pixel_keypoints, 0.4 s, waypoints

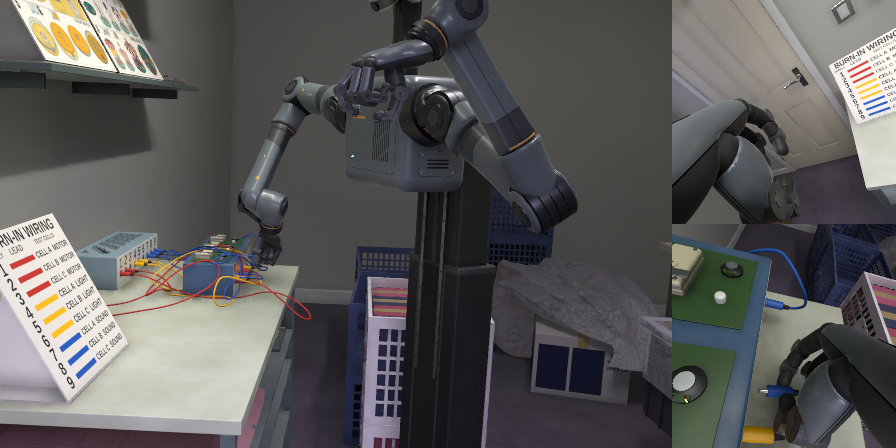R -232 128 2045, -39 92 4, 29 8 95, 0, tips 15 34 107, 25 54 109, 6 45 63, -14 43 56. L 45 -158 1068, -23 97 8, 91 18 38, 10, tips 18 -28 107, 26 -65 109, 6 -44 75, -13 -40 67. Base. Camera 1307, 4 -99 -16

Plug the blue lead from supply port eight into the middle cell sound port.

R435511499415565501418565501t504509495i499491494m500500500r500500500 L547227500539347501518339499t500500499i500499500m500500500r500499500 B500500500
